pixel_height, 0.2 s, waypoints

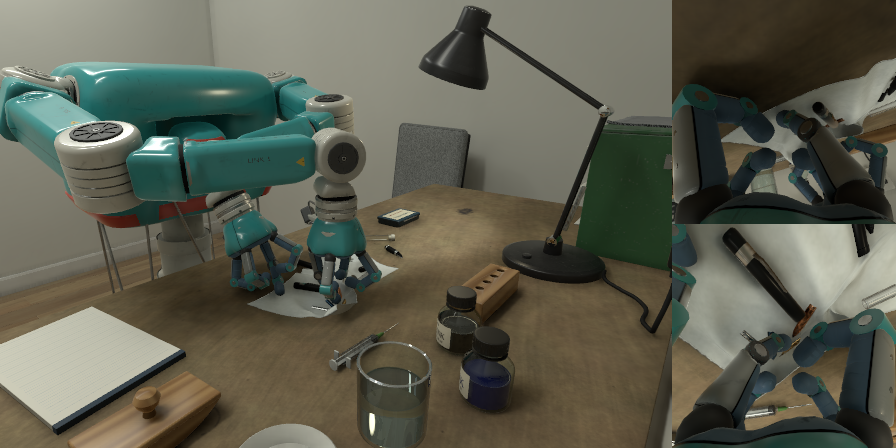R -1 302 582, 0 100 0, 97 0 -25, 6, tips 0 0 123, 19 0 91, 0 20 91, -19 0 91. L -93 303 611, 47 86 -21, 20 13 97, 5, tips 0 -1 123, 20 0 91, 0 -19 91, -19 0 91. Camera 315, 0 31 95, 100 1 0

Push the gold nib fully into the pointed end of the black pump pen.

R338296012500500500501t500499500i500500500m500500500r500500500 L278289009501500500508t500508504i500500500m500499500r500500500
